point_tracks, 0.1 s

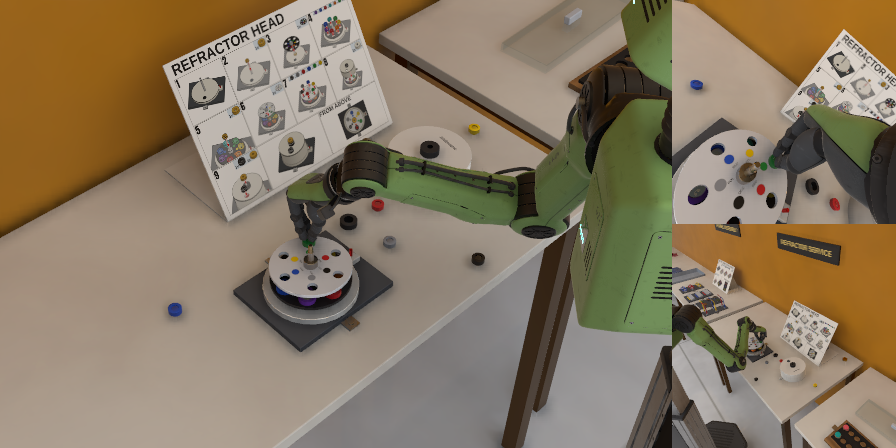R -45 13 1691, -1 71 70, -72 -49 49, 0, tips 15 39 125, 24 51 126, 6 51 125, -10 41 66. Base. Camera 1286, 1 -71 -70
0: (307.2, 177.2, 1.607)
1: (311.9, 234.0, 1.686)
2: (303.4, 228.0, 1.696)
3: (0.015, 0.039, 0.125)
4: (0.024, 0.051, 0.126)
5: (0.006, 0.051, 0.125)
6: (-0.010, 0.041, 0.066)
base: (0.000, 0.000, 0.000)

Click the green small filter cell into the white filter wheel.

0: (307.2, 181.0, 1.612)
1: (312.0, 237.3, 1.691)
2: (303.4, 231.4, 1.701)
3: (0.016, 0.050, 0.121)
4: (0.022, 0.045, 0.123)
5: (0.006, 0.046, 0.123)
6: (-0.010, 0.041, 0.064)
